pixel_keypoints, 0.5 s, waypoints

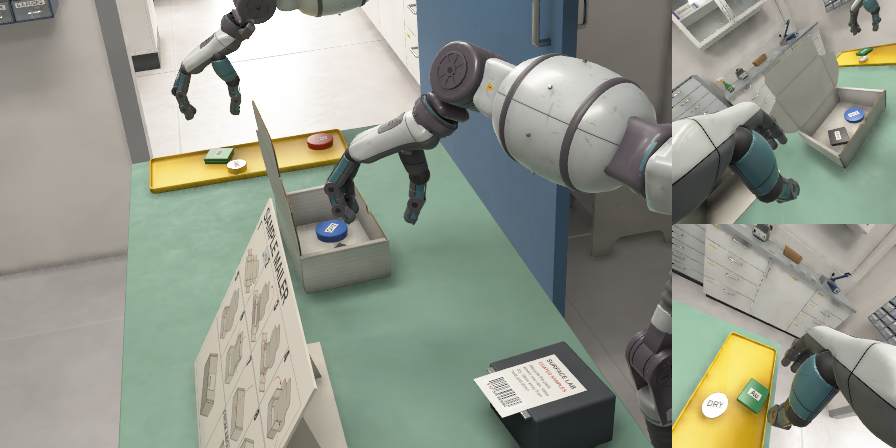R -263 -245 1876, 9 86 49, -100 5 8, 75, tips 21 10 153, 30 106 155, 6 105 155. L 66 -22 1300, 0 85 52, 98 9 -16, 68, tips 21 -14 153, 30 -102 155, 6 -103 154. Base. Camera 1675, -9 -86 -50

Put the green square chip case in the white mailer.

R369295504402372504355378504t500500500i500499500m500500500 L546366500575481500513473500t500500500i500500500m500500500
